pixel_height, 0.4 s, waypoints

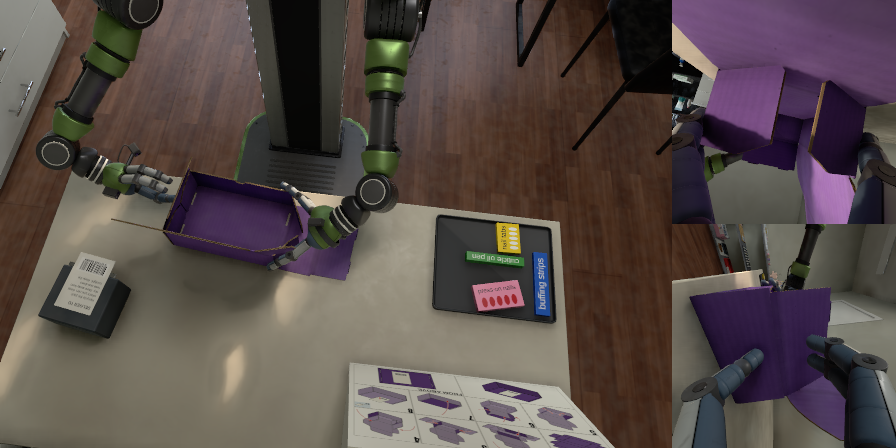R -336 952 476, 95 -6 -30, -6 -100 2, 47, tips 0 -31 145, 12 32 147, -12 33 147. L -101 985 411, -85 48 21, -16 14 -98, 126, tips 0 88 139, 12 -84 142, -12 -89 139. Base. Camera 1034, 2 92 39, 100 -2 0

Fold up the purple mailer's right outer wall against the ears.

R169193072500501501506t500494501i500500500m500501500 L277226045499500500500t499487507i500514506m501515507 B500500500
